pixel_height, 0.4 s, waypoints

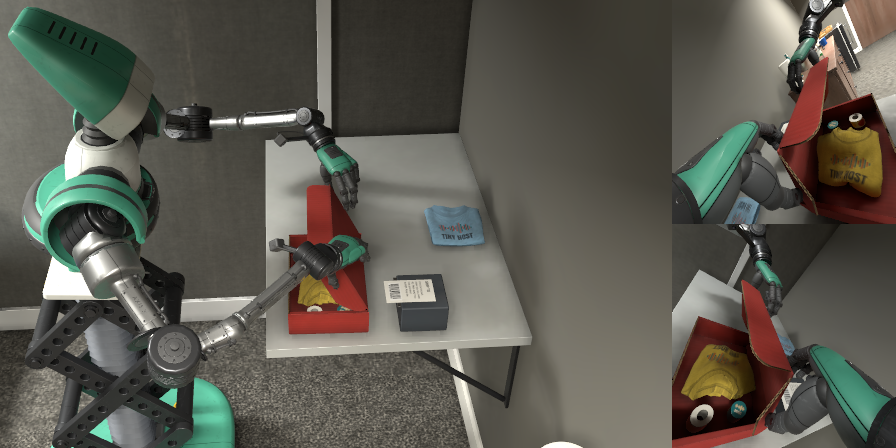R 18 1200 1398, 15 95 29, 45 -32 83, 67, tips 14 6 124, 21 88 126, 4 87 125, -12 88 122, -27 86 110. L 11 1197 1653, 18 94 -29, -51 34 79, 66, tips 15 -6 124, 24 -87 126, 6 -88 126, -10 -40 66, -21 -39 60. Base. Camera 1381, 0 61 79, 100 0 0

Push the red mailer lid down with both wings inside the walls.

R341266178500500500499t501501500i500499500m500500500r500500500l499503499 L338203182500500500499t501500500i500500500m500500500r500499499l500500501
